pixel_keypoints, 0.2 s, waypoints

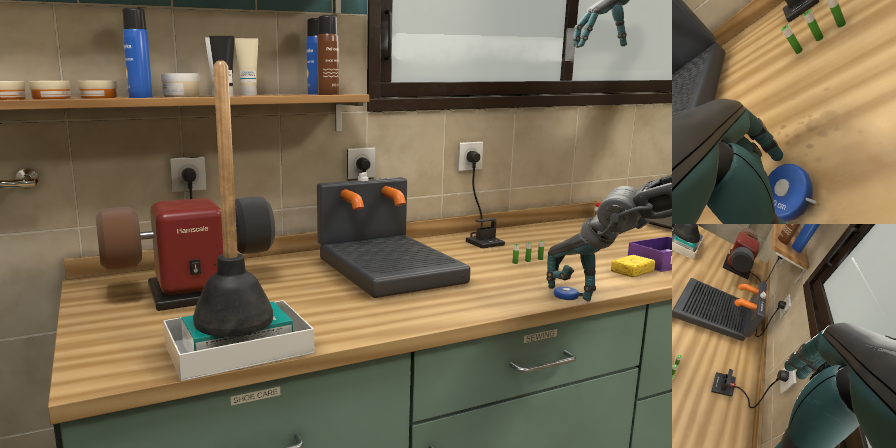R 718 -491 1588, 1 97 24, -100 2 -4, 96, tips 15 -12 123, 21 106 124, 4 106 125, -13 107 122. L 497 139 1256, 0 97 24, 55 19 -81, 47, tips 15 -4 124, 15 -89 124, 6 -43 74, -10 -40 66. Base. Camera 450, -1 -97 -23

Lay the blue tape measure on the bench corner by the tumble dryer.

L735515500745603498716589502t499500500m500499500r500500500 B500500500
